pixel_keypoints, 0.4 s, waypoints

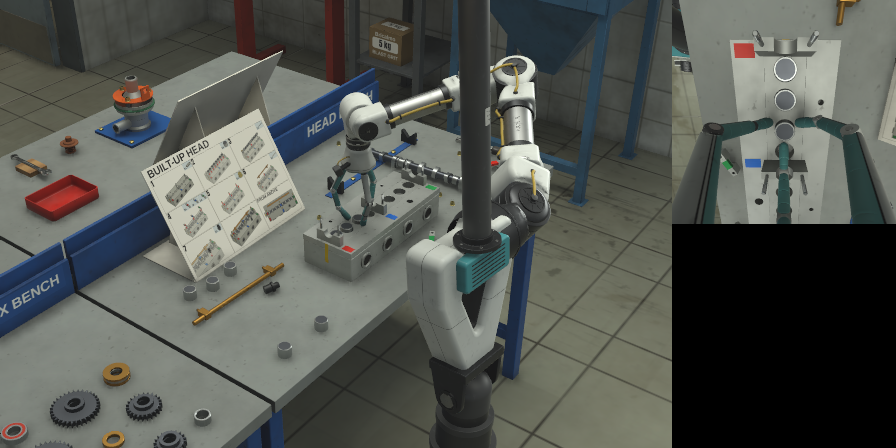R 57 -19 2393, 2 84 54, -38 -50 78, 39, tips 0 -26 200, 22 13 199, -23 13 200. Base. Camera 1388, -2 -84 -54

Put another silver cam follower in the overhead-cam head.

R521410491527482490516464492t500498500i502501500m499500500 B500500500
